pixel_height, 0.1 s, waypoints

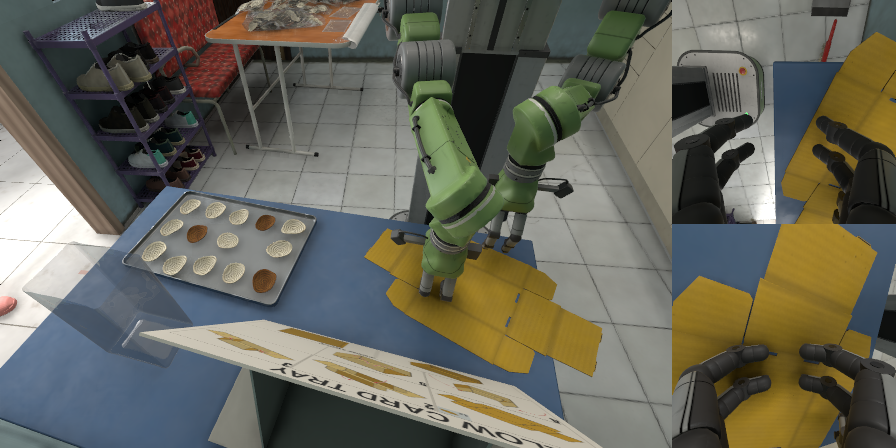R 167 551 373, 6 97 22, 25 -23 94, 29, tips 18 -22 131, 18 23 130, -18 23 131, -18 -22 131. L 306 527 461, 0 100 0, -26 0 -96, 70, tips 18 43 146, 18 -43 145, -18 -43 145, -18 43 145. Base. Camera 555, -4 73 68, 100 5 0

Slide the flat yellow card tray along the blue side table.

R434271003501500500501t500499500i500500500m500499500r500500500 L495231030500500500499t500501501i500500500m500500500r500500500 B500500500
